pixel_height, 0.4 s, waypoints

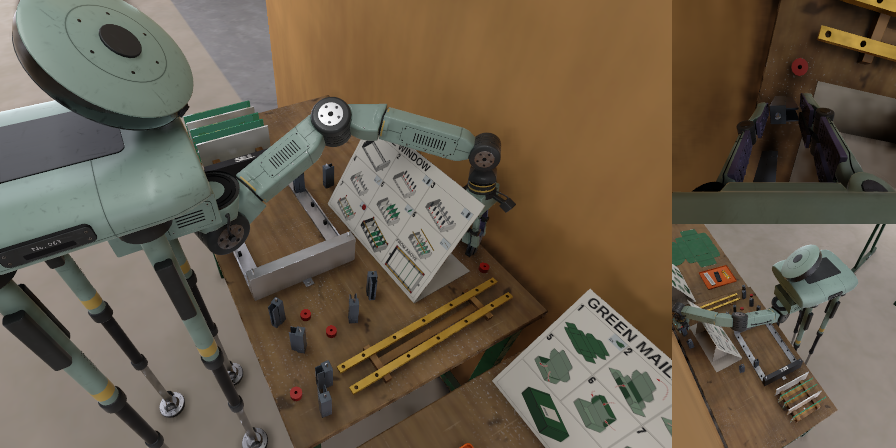R 375 796 724, 13 98 -14, -73 0 -69, 40. Base. Camera 871, 0 72 69, 100 0 0

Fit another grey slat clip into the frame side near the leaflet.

R475235070500500500460 B500500500
